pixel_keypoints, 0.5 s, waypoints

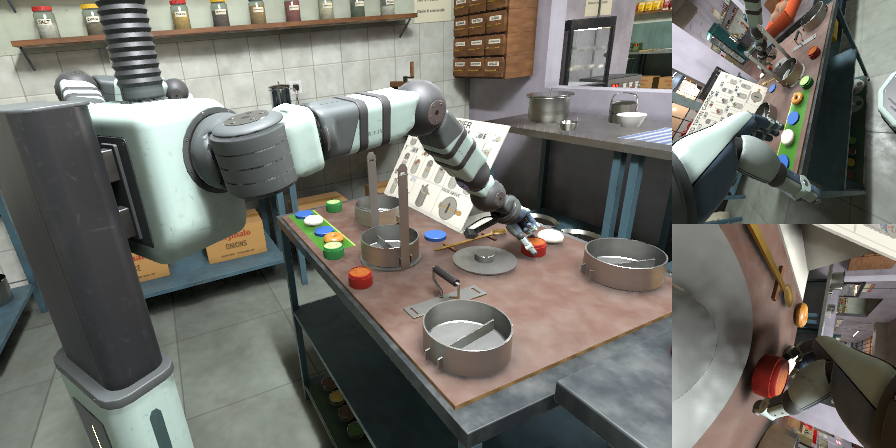R 460 45 996, 63 77 5, 38 -37 84, 45, tips 13 0 104, 13 78 105, 5 36 63, -8 34 55. L -282 -144 1204, 10 92 37, -96 -1 28, 81, tips 13 10 103, 18 -89 104, 3 -89 105, -11 -90 102. Base. Camera 1268, -9 -92 -37

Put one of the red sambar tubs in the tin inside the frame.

R663470501694536505694521497t500506500i500493500m500500500r500500500 L392359500 B500499500
